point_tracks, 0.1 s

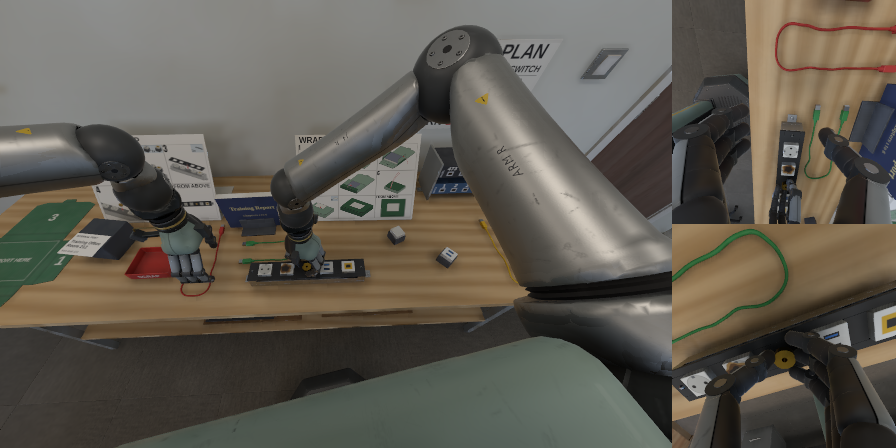R -85 119 654, 0 64 77, 97 18 -15, 20, tips 0 -19 145, 23 11 145, 0 19 147, -23 12 145. L -322 90 557, 0 64 77, -5 -77 64, 80, tips 0 50 145, 23 -48 147, 0 -48 147, -23 -48 147. Base. Head -12 50. Camera 1426, 0 -64 -77
0: (300.8, 240.1, 0.562)
1: (299.3, 262.4, 0.657)
2: (312.2, 265.3, 0.651)
3: (0.000, -0.019, 0.145)
4: (0.023, 0.011, 0.145)
5: (0.000, 0.019, 0.147)
6: (-0.023, 0.012, 0.145)
10: (179.6, 229.2, 0.465)
11: (211.5, 242.5, 0.589)
12: (198.5, 277.6, 0.525)
13: (0.000, 0.050, 0.145)
14: (0.023, -0.048, 0.147)
15: (0.000, -0.048, 0.147)
16: (-0.023, -0.048, 0.147)
base: (0.000, 0.000, 0.000)
head: (-0.210, 0.874)

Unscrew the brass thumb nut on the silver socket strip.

0: (301.0, 241.1, 0.559)
1: (301.7, 265.8, 0.650)
2: (310.0, 263.8, 0.654)
3: (0.000, -0.008, 0.141)
4: (0.023, 0.010, 0.144)
5: (0.000, 0.010, 0.144)
6: (-0.023, 0.011, 0.145)
10: (179.4, 229.3, 0.464)
11: (211.4, 242.5, 0.588)
12: (198.4, 277.7, 0.525)
